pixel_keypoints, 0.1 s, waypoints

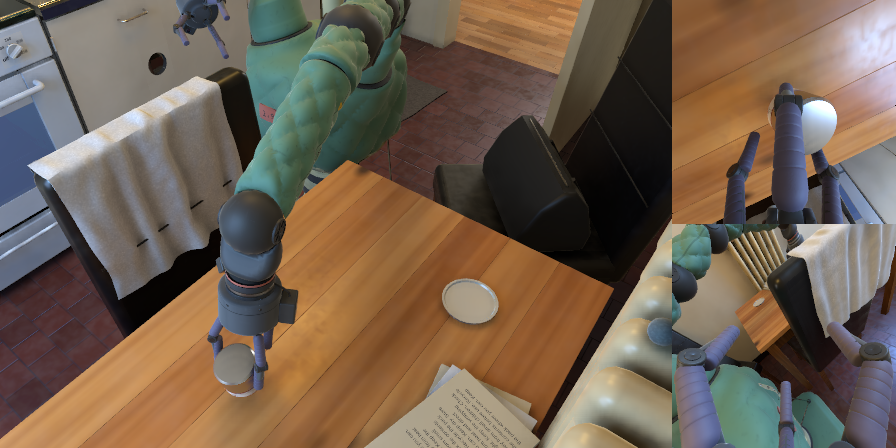R -261 -393 1152, 41 80 -44, -89 25 -37, 102. L -127 198 781, -11 82 56, -55 42 -72, 72. Camera 757, -1 -71 -71

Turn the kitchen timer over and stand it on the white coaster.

R361173500406220501347231499 L434584502417691533459635510
